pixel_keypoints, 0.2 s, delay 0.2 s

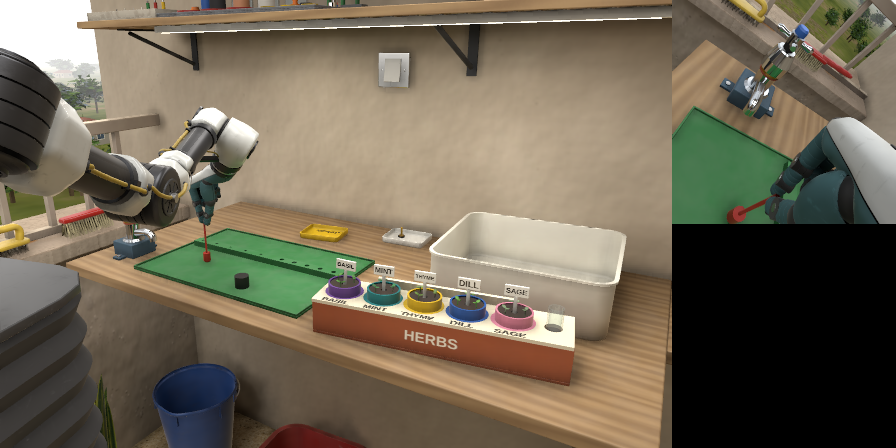R -301 -14 1219, -5 93 36, -77 -27 58, 0, tips 15 37 125, 17 52 126, 7 43 69, -10 40 61, -21 40 56. Base. Camera 479, -1 -95 -31

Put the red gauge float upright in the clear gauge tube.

R376395475380475476375471477t501506498i500499499m500500500r500501499l500500499 B500500500
